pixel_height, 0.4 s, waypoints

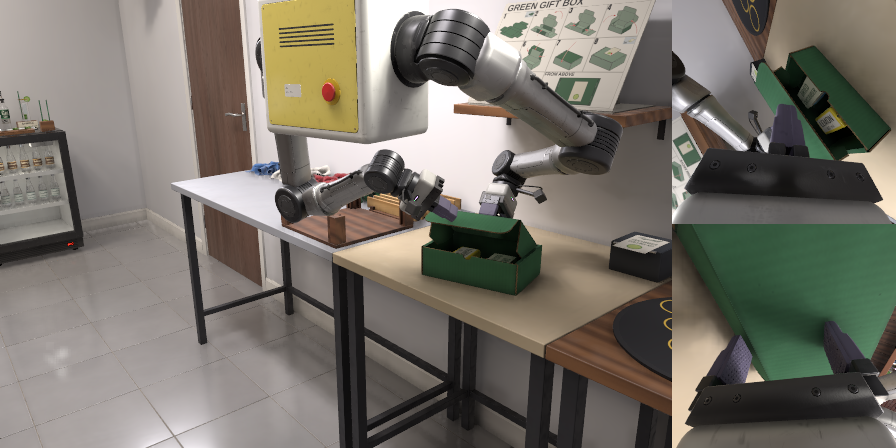R 367 436 1356, -40 75 -53, -45 -66 -60, 90. L 239 352 1222, 83 55 -7, -49 79 37, 0. Base. Camera 540, -1 29 96, 100 4 0

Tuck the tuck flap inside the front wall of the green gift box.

R490229101500501500500 L454212189500500500501 B500500500
